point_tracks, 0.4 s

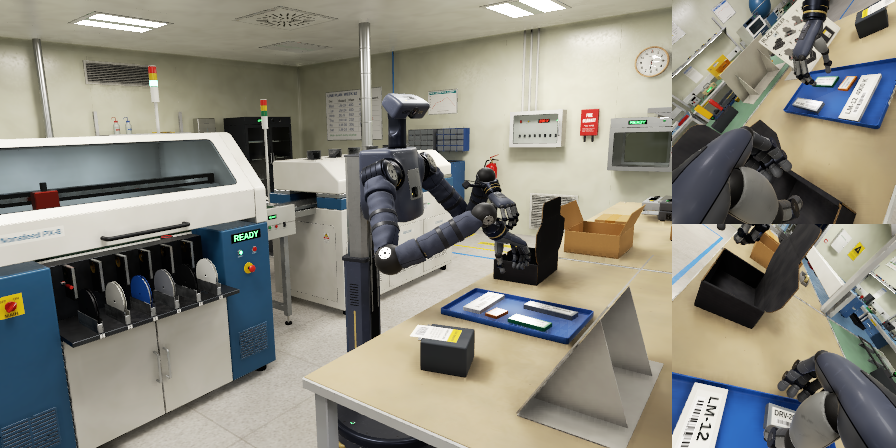R 548 135 1553, 13 96 23, 88 -22 42, 42, tips 15 18 125, 21 76 126, 4 76 126, -12 76 121, -28 78 109. L 619 13 1838, 7 100 6, -28 -3 96, 30, tips 15 -24 124, 21 -69 125, 4 -70 125, -12 -69 122, -28 -72 109. Base. Camera 1428, -3 -98 -19
0: (506.2, 229.3, 1.525)
1: (500.9, 268.3, 1.540)
2: (515.2, 263.2, 1.566)
3: (0.015, 0.018, 0.125)
4: (0.021, 0.076, 0.126)
5: (0.004, 0.076, 0.126)
6: (-0.012, 0.076, 0.121)
7: (-0.028, 0.078, 0.109)
10: (498.3, 194.4, 1.831)
11: (496.1, 226.1, 1.862)
12: (504.2, 226.7, 1.814)
13: (0.015, -0.024, 0.124)
14: (0.021, -0.069, 0.125)
15: (0.004, -0.070, 0.125)
16: (-0.012, -0.069, 0.122)
17: (-0.028, -0.072, 0.109)
base: (0.000, 0.000, 0.000)

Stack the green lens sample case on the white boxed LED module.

0: (522.4, 249.2, 1.436)
1: (512.7, 292.0, 1.433)
2: (529.8, 284.3, 1.489)
3: (0.015, 0.003, 0.124)
4: (0.021, 0.091, 0.125)
5: (0.004, 0.090, 0.126)
6: (-0.012, 0.091, 0.121)
7: (-0.028, 0.091, 0.108)
10: (498.6, 194.5, 1.830)
11: (496.3, 226.3, 1.861)
12: (504.4, 226.8, 1.813)
16: (-0.012, -0.070, 0.121)
